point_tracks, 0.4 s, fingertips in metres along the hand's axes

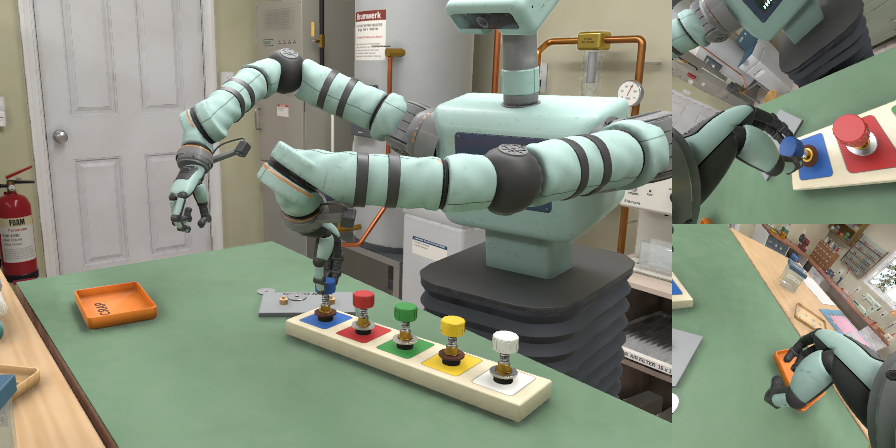R -242 13 1150, 16 98 16, -43 21 -88, 14, tips 15 20 90, 14 58 91, 5 36 63. L -16 86 998, 0 97 24, -30 23 -93, 26, tips 13 -20 105, 20 -59 105, 6 -58 105. Base. Camera 1263, 0 -97 -23
0: (180.1, 161.1, 1.131)
1: (199.8, 228.2, 1.165)
2: (187.4, 232.6, 1.135)
3 thumb: (0.015, 0.020, 0.090)
4 index: (0.014, 0.058, 0.091)
5 middle: (0.005, 0.036, 0.063)
10: (324.5, 201.6, 0.969)
11: (319.5, 285.5, 0.977)
12: (329.3, 276.0, 1.019)
13 thumb: (0.013, -0.020, 0.105)
14 index: (0.020, -0.059, 0.105)
15 middle: (0.006, -0.058, 0.105)
base: (0.000, 0.000, 0.000)

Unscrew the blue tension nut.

0: (180.5, 160.9, 1.130)
1: (200.1, 228.1, 1.164)
2: (187.8, 232.5, 1.134)
5 middle: (0.005, 0.036, 0.062)
10: (324.9, 201.3, 0.970)
11: (320.0, 285.0, 0.977)
12: (329.9, 276.4, 1.018)
13 thumb: (0.013, -0.021, 0.104)
14 index: (0.020, -0.058, 0.105)
15 middle: (0.006, -0.056, 0.105)
